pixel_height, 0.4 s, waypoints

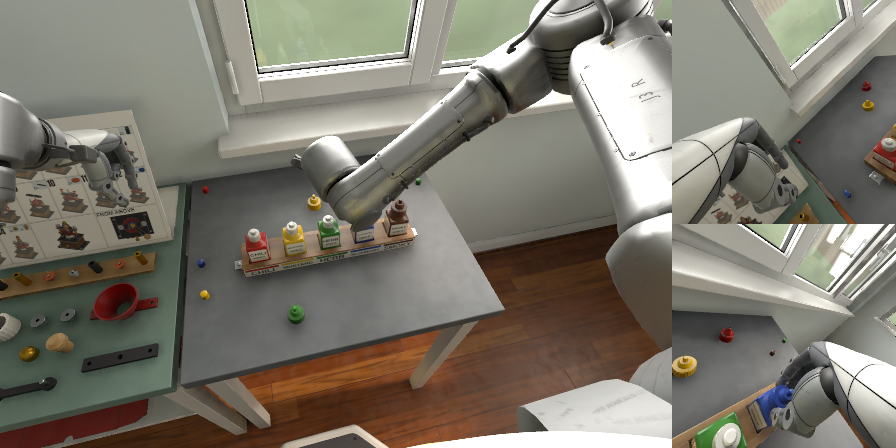R 58 542 467, 0 100 0, 71 0 71, 27, tips 15 30 134, 25 73 135, 7 73 135, -11 47 60. L -357 405 398, 0 100 0, 2 0 -100, 13, tips 15 -30 134, 16 -71 135, 7 -47 80, -11 -44 71. Base. Head -13 51. Camera 655, 0 78 63, 100 0 0

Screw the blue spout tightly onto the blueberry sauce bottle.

R361212112500500500487t500499500i500501500m500501500r500499500 L126189250500500500501t500500500i501501500m500500500r500500499 B500500500
